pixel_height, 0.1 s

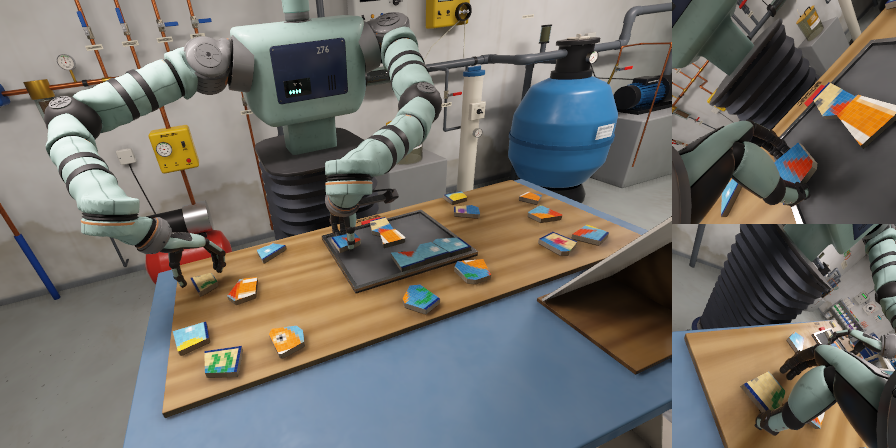R -312 388 559, 0 100 0, 77 0 64, 57, tips 13 4 105, 18 73 105, 3 74 105. L -20 386 638, 0 100 1, 33 1 -94, 40, tips 13 -10 105, 18 -61 106, 3 -64 106. Base. Camera 434, -5 48 88, 99 10 0

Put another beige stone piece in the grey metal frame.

R200272046500500500501t500499500i500500500m500500500 L345238048500500500485t500494499i500503499m500502499 B500500500
